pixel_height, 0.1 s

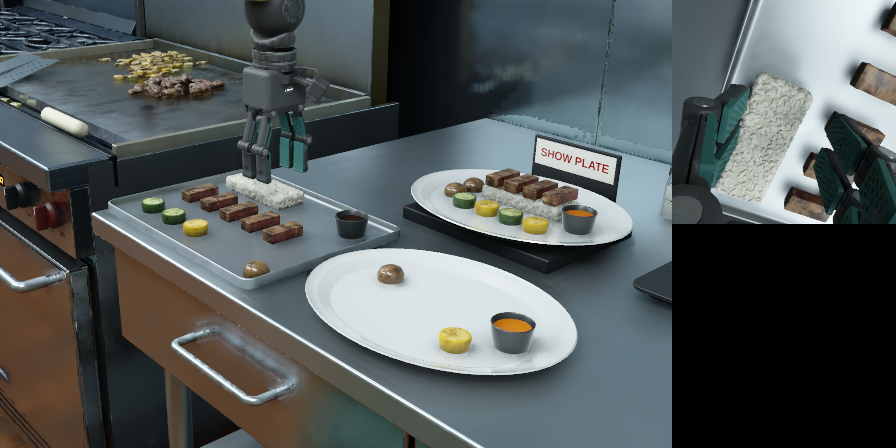R -84 389 1225, 0 100 0, -67 0 -74, 64. Camera 458, 1 37 93, 100 -2 0

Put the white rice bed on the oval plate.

R263164058501509500500
